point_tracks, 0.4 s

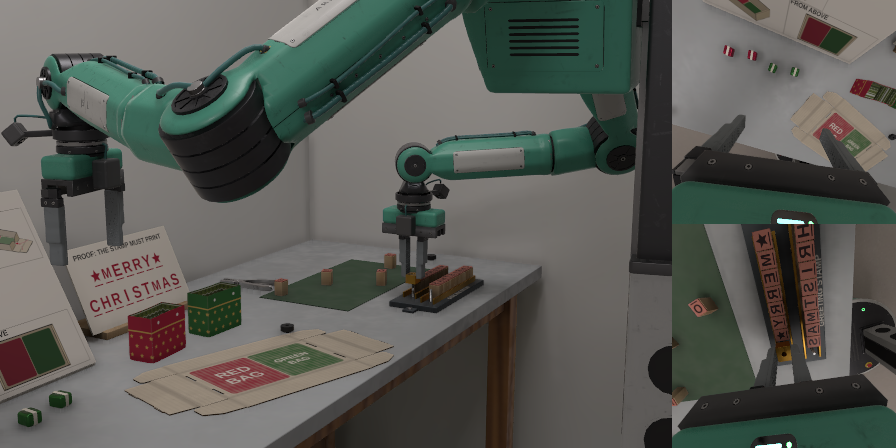R 147 90 1773, 1 98 20, 87 9 -49, 20. L -319 28 1195, 1 98 19, 35 -18 92, 110. Base. Camera 486, -1 -98 -19
0: (412.8, 208.2, 1.750)
1: (402.7, 268.8, 1.783)
2: (421.9, 271.3, 1.763)
10: (81.5, 151.7, 1.172)
11: (115.9, 235.0, 1.255)
12: (55.4, 255.5, 1.135)
base: (0.000, 0.000, 0.000)

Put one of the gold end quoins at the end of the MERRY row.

0: (413.0, 212.8, 1.752)
1: (407.7, 273.9, 1.780)
2: (417.2, 275.2, 1.771)
10: (81.5, 151.8, 1.172)
11: (115.7, 235.1, 1.255)
12: (55.3, 255.6, 1.135)
